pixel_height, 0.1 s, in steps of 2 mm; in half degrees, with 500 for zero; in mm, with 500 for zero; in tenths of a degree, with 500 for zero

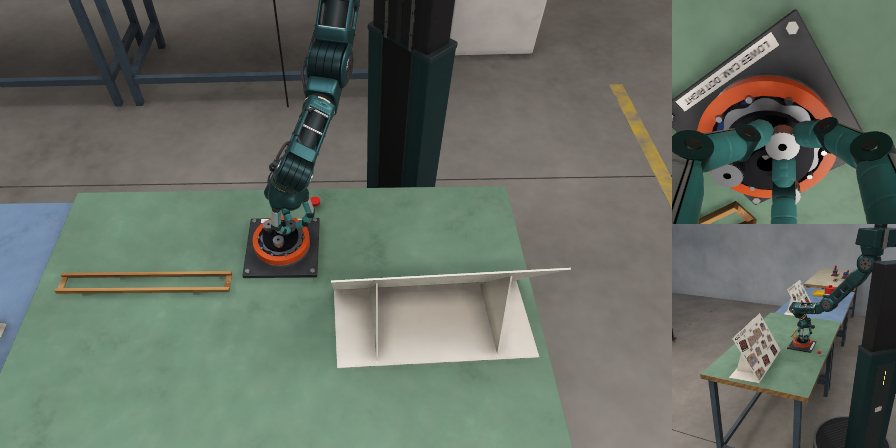R -142 983 814, 0 100 -1, 44 -1 -90, 18, tips 0 -18 153, 14 8 152, -15 8 152. Base. Camera 1859, -3 77 64, 100 4 0

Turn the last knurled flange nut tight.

R290222438501558499485t500514493i486491492m514490491 B500500500
